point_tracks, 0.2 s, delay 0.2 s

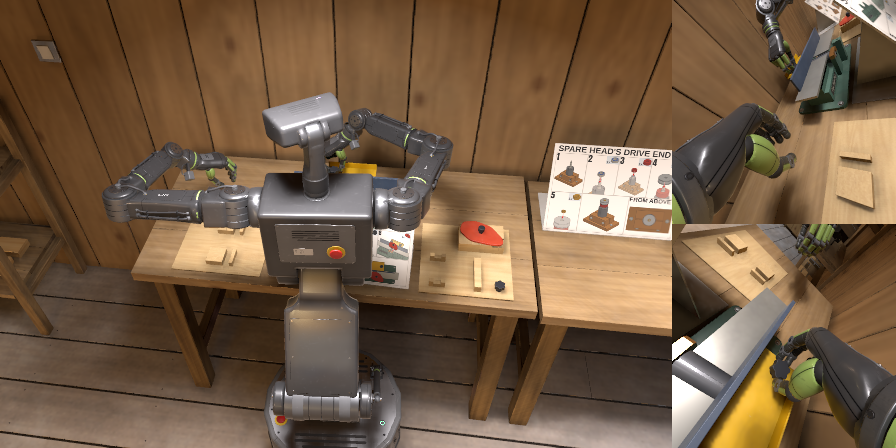R -6 -191 2084, 9 69 71, -99 3 10, 24, tips 14 27 124, 24 67 125, 6 66 125, -10 40 59, -21 39 53. L -366 -145 2015, 27 58 77, -85 51 -9, 24, tips 15 -27 124, 21 -66 126, 5 -66 125, -13 -67 121, -27 -68 110. Base. Camera 1501, -3 -70 -72
0: (329.8, 140.6, 1.999)
1: (339.5, 167.7, 2.082)
2: (326.8, 168.2, 2.087)
3: (0.014, 0.027, 0.124)
4: (0.024, 0.067, 0.125)
5: (0.006, 0.066, 0.125)
6: (-0.010, 0.040, 0.059)
7: (-0.021, 0.039, 0.053)
10: (210.7, 156.0, 1.923)
11: (220.2, 183.3, 2.013)
12: (231.6, 176.6, 2.017)
13: (0.015, -0.027, 0.124)
14: (0.021, -0.066, 0.126)
15: (0.005, -0.066, 0.125)
16: (-0.013, -0.067, 0.121)
17: (-0.027, -0.068, 0.110)
base: (0.000, 0.000, 0.000)

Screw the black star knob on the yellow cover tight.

0: (330.3, 139.9, 2.000)
1: (336.1, 169.6, 2.075)
2: (329.9, 166.5, 2.090)
3: (0.019, 0.056, 0.113)
4: (0.022, 0.052, 0.120)
5: (0.006, 0.052, 0.119)
6: (-0.011, 0.042, 0.057)
7: (-0.020, 0.040, 0.052)
10: (210.6, 156.0, 1.922)
11: (220.0, 183.3, 2.012)
12: (231.5, 176.6, 2.017)
15: (0.004, -0.066, 0.125)
16: (-0.013, -0.066, 0.121)
17: (-0.027, -0.069, 0.110)
